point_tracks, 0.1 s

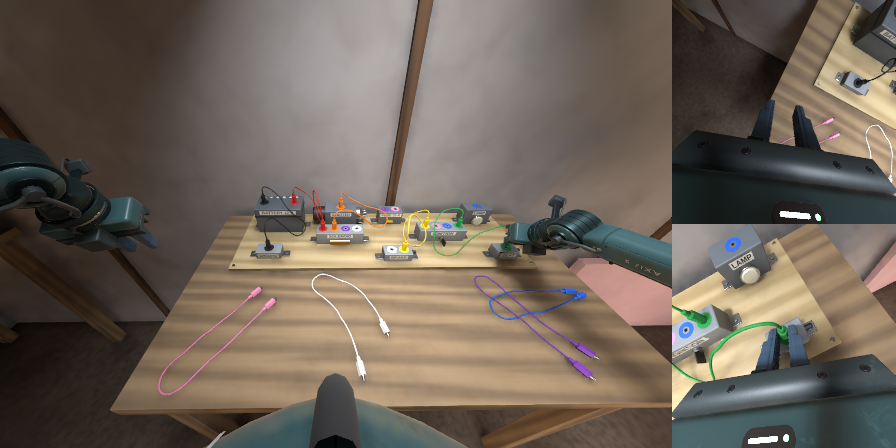R 507 48 643, 18 18 97, 96 17 -21, 13. L -382 39 439, -11 46 88, 97 -16 20, 26. Base. Head 0 38. Camera 511, 0 -79 -62
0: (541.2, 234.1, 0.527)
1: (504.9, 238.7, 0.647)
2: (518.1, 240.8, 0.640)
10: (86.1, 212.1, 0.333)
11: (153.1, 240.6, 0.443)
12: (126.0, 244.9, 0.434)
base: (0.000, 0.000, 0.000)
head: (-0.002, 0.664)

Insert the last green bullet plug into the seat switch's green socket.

0: (540.0, 235.7, 0.530)
1: (506.6, 240.4, 0.648)
2: (514.6, 241.7, 0.644)
